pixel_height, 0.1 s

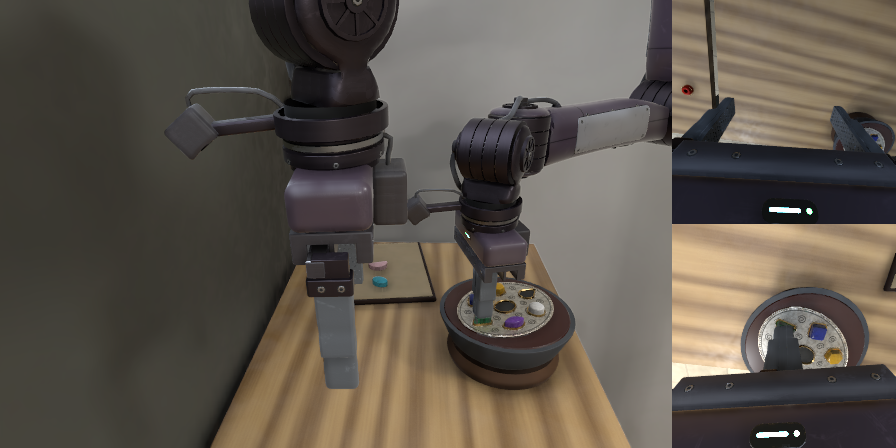R 164 359 487, 1 100 1, -7 -1 100, 0. L -7 203 280, 0 100 0, 8 0 100, 110. Base. Camera 461, -3 42 91, 100 7 0

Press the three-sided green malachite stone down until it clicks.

R482303106500500500501 L345310258 B500500500
